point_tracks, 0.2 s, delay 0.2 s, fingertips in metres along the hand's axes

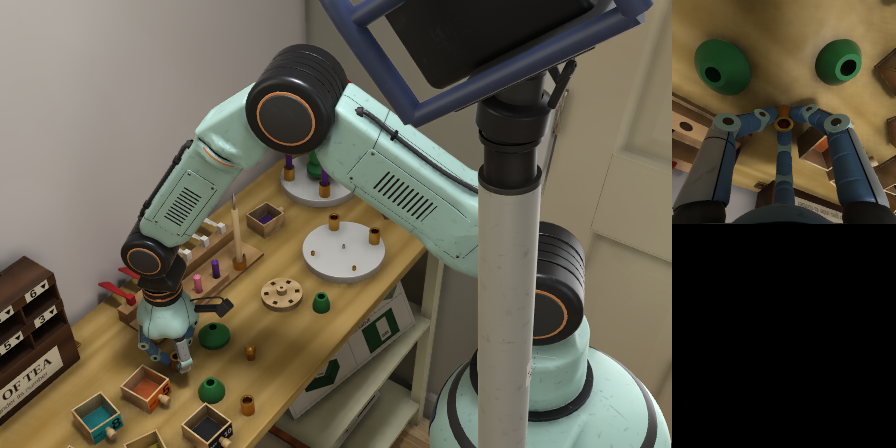R -262 219 1286, 0 76 65, -47 58 -67, 16, tips 0 -17 146, 14 8 146, -13 8 146. Base. Camera 1815, 1 -76 -65
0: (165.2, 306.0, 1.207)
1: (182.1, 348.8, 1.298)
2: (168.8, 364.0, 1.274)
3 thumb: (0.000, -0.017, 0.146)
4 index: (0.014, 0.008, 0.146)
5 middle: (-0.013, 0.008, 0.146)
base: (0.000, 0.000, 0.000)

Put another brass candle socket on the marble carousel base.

0: (177.5, 280.3, 1.203)
1: (191.3, 328.3, 1.288)
2: (182.7, 336.5, 1.275)
3 thumb: (0.000, -0.007, 0.141)
4 index: (0.002, 0.001, 0.139)
5 middle: (-0.002, 0.001, 0.140)
